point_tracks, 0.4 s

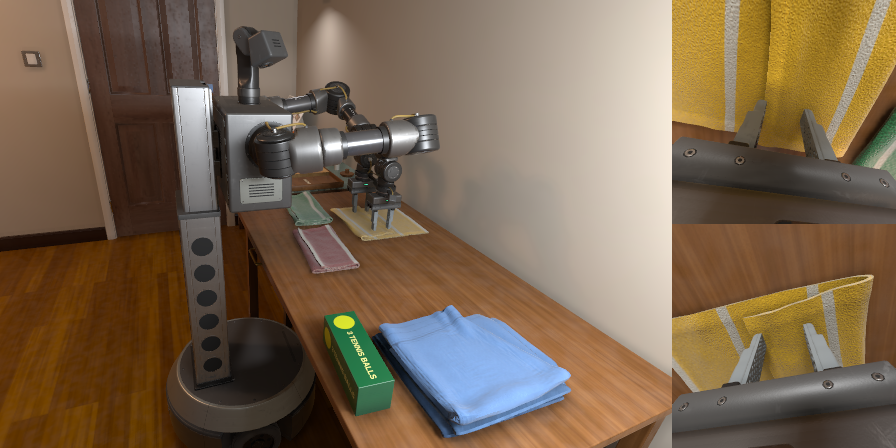R 161 7 1393, -6 91 41, -93 10 -36, 47. L 97 -61 1532, -6 91 41, -93 10 -36, 42. Base. Camera 1353, 6 -91 -41
0: (384.0, 193.2, 1.343)
1: (388.5, 224.0, 1.405)
2: (371.8, 225.9, 1.381)
10: (362.3, 178.1, 1.483)
11: (352.5, 208.2, 1.521)
12: (366.9, 206.8, 1.543)
base: (0.000, 0.000, 0.000)

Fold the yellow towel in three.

0: (402.3, 186.0, 1.346)
1: (405.5, 217.1, 1.406)
2: (390.1, 218.8, 1.384)
10: (375.8, 169.8, 1.508)
11: (366.1, 199.5, 1.546)
12: (379.2, 198.4, 1.567)
base: (0.000, 0.000, -0.001)
